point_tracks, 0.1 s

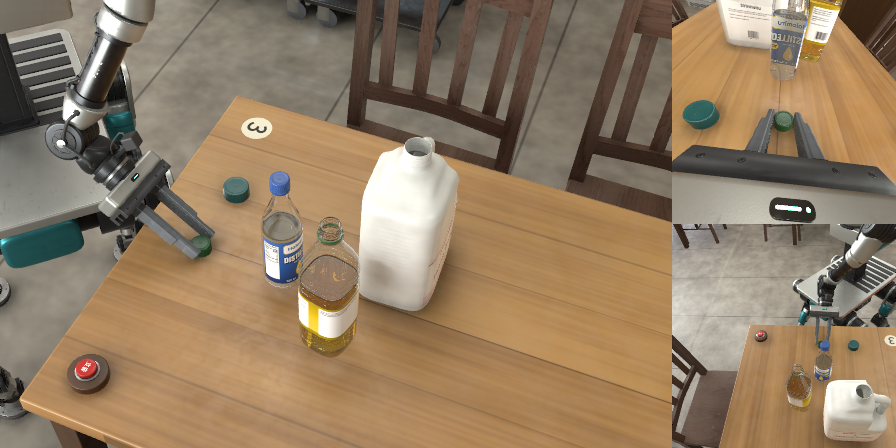R -234 30 1528, 73 65 20, -44 67 -60, 35. Camera 1205, 2 -65 -76
0: (143.6, 194.4, 1.503)
1: (206.5, 229.6, 1.544)
2: (189.4, 251.9, 1.511)

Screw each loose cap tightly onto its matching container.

0: (145.6, 189.0, 1.481)
1: (202.5, 233.5, 1.513)
2: (196.0, 241.7, 1.501)
